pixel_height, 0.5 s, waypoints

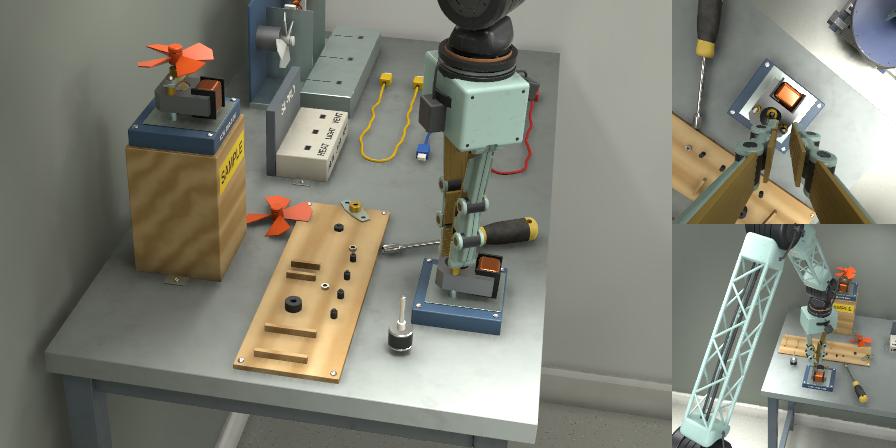R 169 735 1168, -1 100 0, 32 0 -95, 18. Camera 841, 1 52 85, 100 -2 0

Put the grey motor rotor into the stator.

R416246143499500499515
